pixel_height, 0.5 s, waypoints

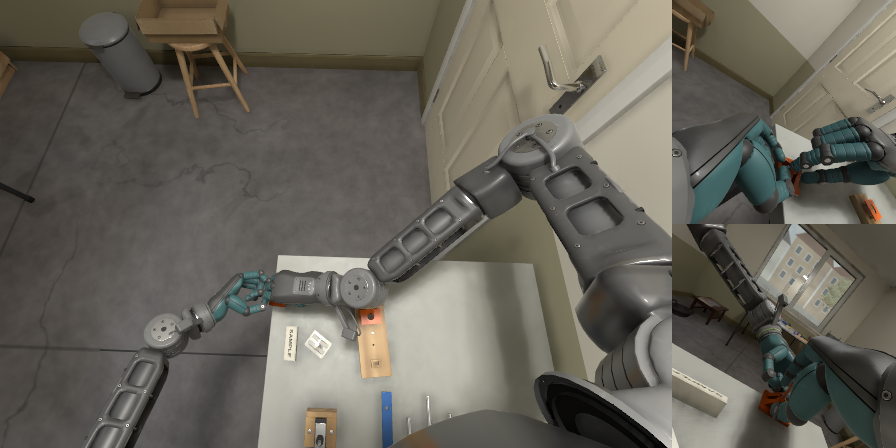R -128 698 97, -44 90 4, -89 -44 9, 15, tips 15 26 124, 15 68 125, 7 44 71, -10 41 65. L -146 719 107, 95 30 -7, -1 -20 -98, 0, tips 17 -36 107, 19 -58 108, 6 -43 75, -10 -40 66. Base. Camera 729, 0 93 36, 100 0 0

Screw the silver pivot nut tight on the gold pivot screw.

R278293029499506499501t500499500i500500500m500500502r500500500 L270292010503508500501t500500500i500500500m500500500r500500500 B500500500
